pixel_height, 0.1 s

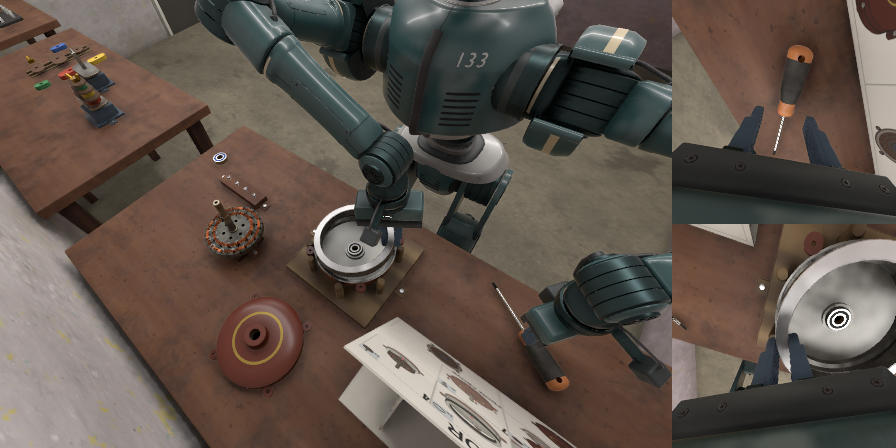R 66 520 318, 10 99 -3, -98 10 17, 14. L 304 547 142, 11 99 5, -96 12 -25, 50. Base. Camera 623, -7 82 57, 100 8 0

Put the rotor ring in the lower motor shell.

R389239099501500505487 L546331076 B500500500
